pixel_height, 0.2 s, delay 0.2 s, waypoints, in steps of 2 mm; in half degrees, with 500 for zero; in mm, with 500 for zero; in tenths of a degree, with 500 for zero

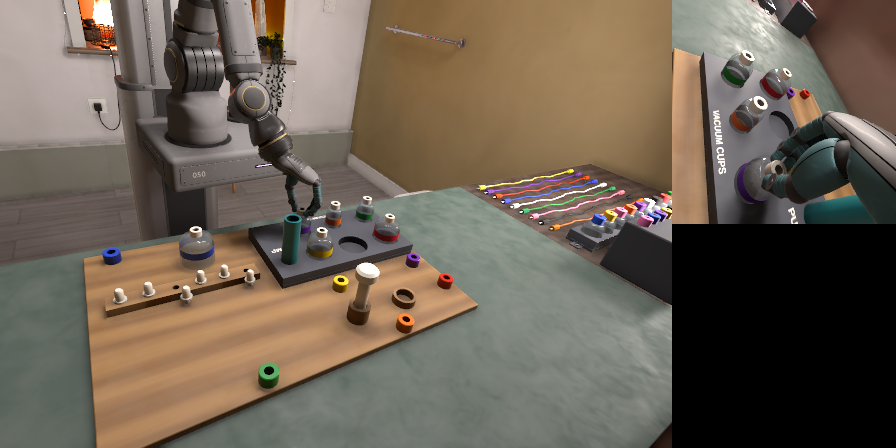R -20 356 642, 2 100 2, 95 -1 -30, 13, tips 13 27 105, 18 52 105, 3 53 105. Base. Camera 1177, 7 51 86, 99 -13 0

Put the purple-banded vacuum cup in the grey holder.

R301207411500502499508t500494500i500506500m500506500 B500500500
